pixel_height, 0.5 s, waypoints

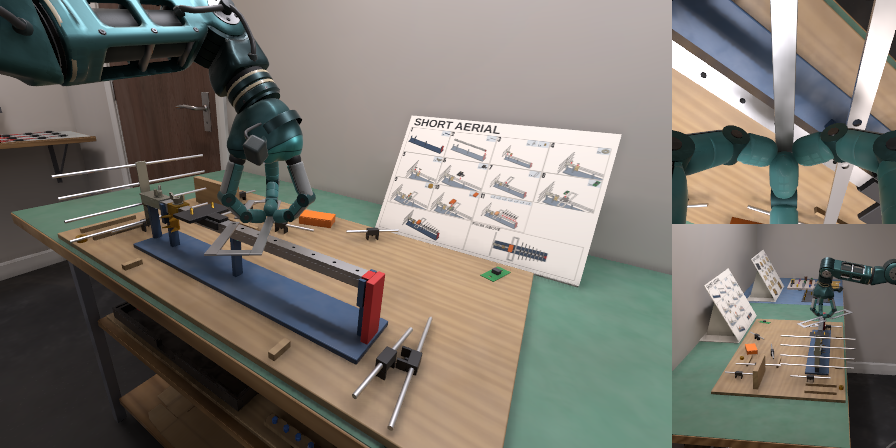R -84 176 434, 2 100 6, -90 -1 43, 4, tips 0 -14 137, 14 8 137, 1 0 131. Base. Camera 315, 2 38 93, 100 -5 0

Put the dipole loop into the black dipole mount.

R248202150502540497496t500508494i489494492m501499498 B500500500
